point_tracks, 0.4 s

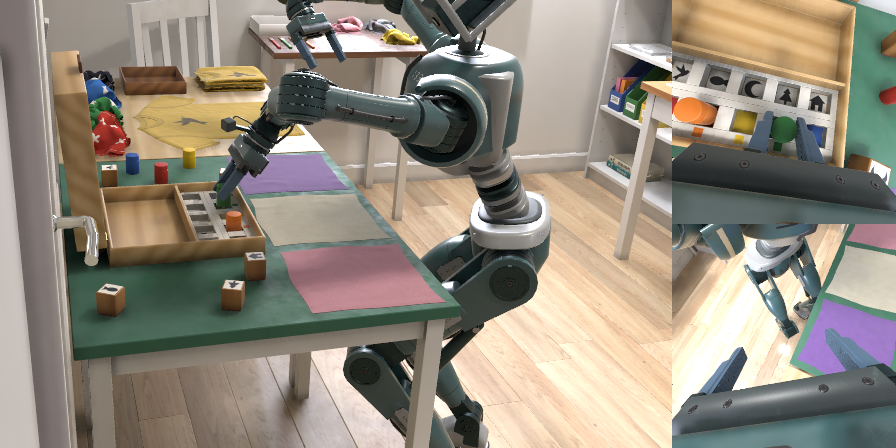R -23 -415 2187, 48 88 -6, -61 28 -74, 110. L -247 -72 1862, -60 78 16, -30 -41 86, 31. Base. Camera 1525, 6 -91 -41
0: (303.4, 18.2, 2.195)
1: (341.5, 55.5, 2.235)
2: (309.6, 62.8, 2.139)
10: (252.8, 145.3, 1.843)
11: (218.1, 185.4, 1.884)
12: (222.5, 194.2, 1.840)
base: (0.000, 0.000, 0.000)

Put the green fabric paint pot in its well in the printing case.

0: (303.4, 18.2, 2.195)
1: (341.5, 55.6, 2.235)
2: (309.6, 62.8, 2.139)
10: (252.5, 151.5, 1.848)
11: (217.9, 191.7, 1.888)
12: (222.1, 200.1, 1.847)
